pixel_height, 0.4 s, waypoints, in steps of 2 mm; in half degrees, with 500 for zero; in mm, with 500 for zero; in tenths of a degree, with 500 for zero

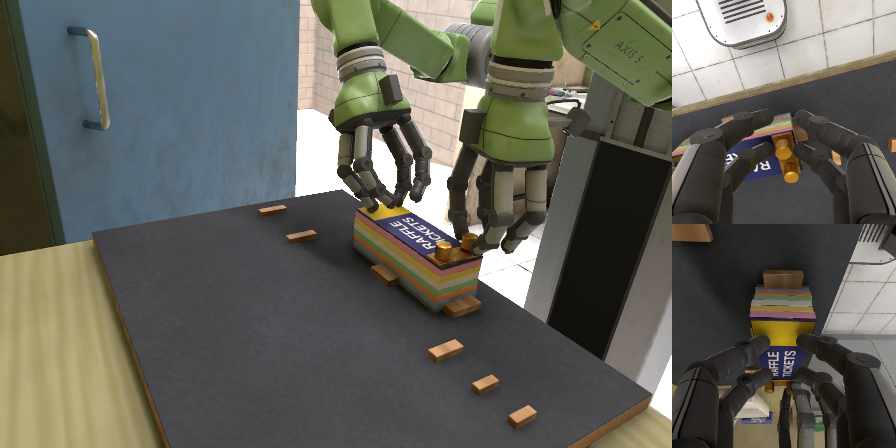R 83 237 581, 29 86 -42, 83 0 56, 24, tips 18 -20 147, 18 20 146, -18 20 147, -18 -20 147. L 175 239 492, -1 100 0, 26 0 -97, 19, tips 18 17 147, 18 -18 147, -18 -18 147, -18 18 147. Base. Camera 1235, 2 43 90, 100 -6 0

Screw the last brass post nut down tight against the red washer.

R392200496500500500503t500500500i500504502m500500500r500500500 L471228498500393500501i500499500m500500500r500499500 B500500500
